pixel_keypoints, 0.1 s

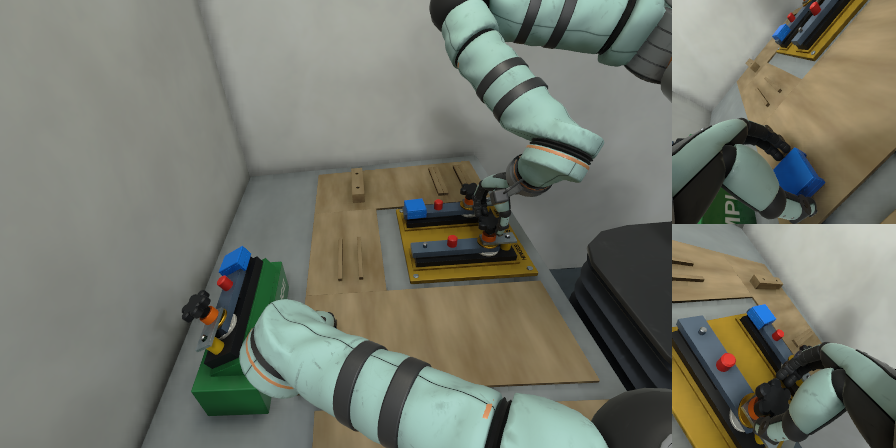R 276 -7 642, 11 79 60, -20 -57 79, 46, tips 13 10 104, 19 67 105, 5 69 105. L -13 199 534, 11 79 61, -4 61 -79, 53, tips 13 -6 105, 20 -72 105, 5 -72 105. Base. Camera 501, -11 -79 -60

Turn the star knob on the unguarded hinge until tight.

R663404500661507505643480495t500504500i501495500m500495500 L479619500489734496492664503t499500499i500500500m500500500 B500500500
